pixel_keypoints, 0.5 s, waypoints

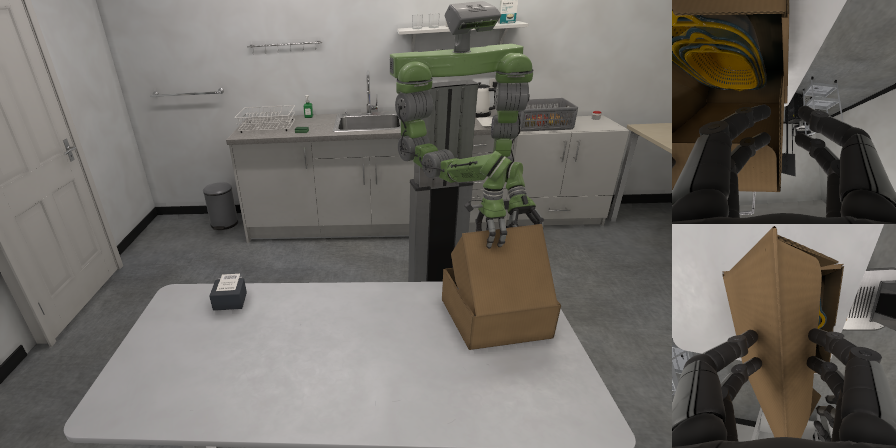R 514 50 1477, 7 92 39, -10 -39 92, 55, tips 19 -36 146, 18 35 146, -18 35 146, -18 -36 147. L 691 39 1584, 11 93 -34, 99 -10 4, 30, tips 18 23 146, 18 -23 146, -18 -24 146, -18 22 146. Base. Camera 1102, -6 -88 -47

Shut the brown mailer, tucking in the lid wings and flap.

R645482553649536542641528537t500501501i500499500m500497500r500499500 L709452469723500487706503486t500502500i500498500m500498500r500504500 B500500500
